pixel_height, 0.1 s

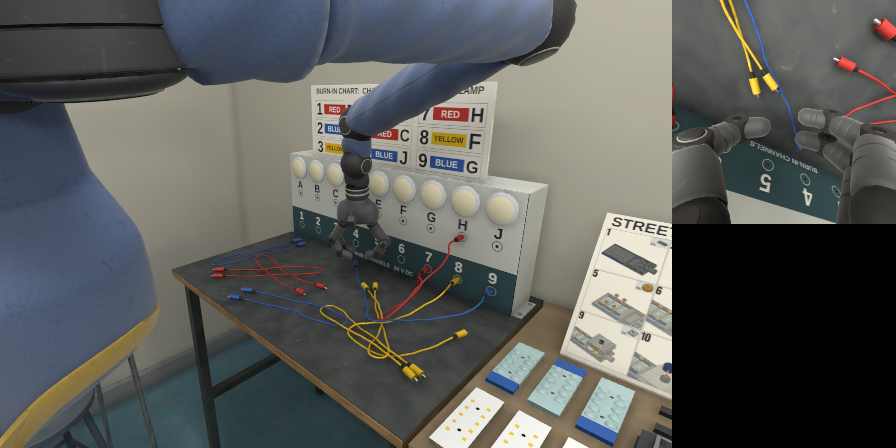R 59 436 982, 4 99 11, -95 1 32, 31, tips 0 -28 158, 15 26 160, -15 25 160. Base. Camera 511, 0 33 94, 100 1 0

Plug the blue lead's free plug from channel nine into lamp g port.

R353256054501485500499t500500500i500500500m500500500 B500500500
